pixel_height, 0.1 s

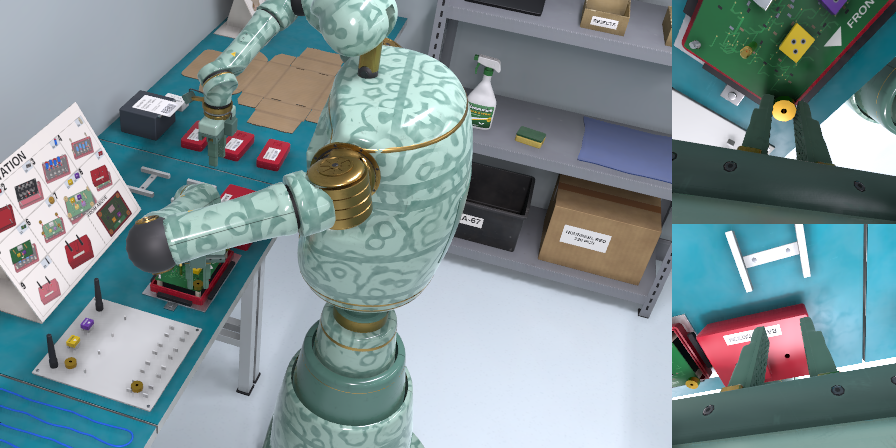R -183 1096 1646, 0 100 1, 31 -1 95, 32. L -180 1177 1283, 0 100 0, 99 0 14, 21. Base. Camera 1226, 6 61 79, 100 -10 0

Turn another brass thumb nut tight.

R216156130 L197281048500511500490 B500500500
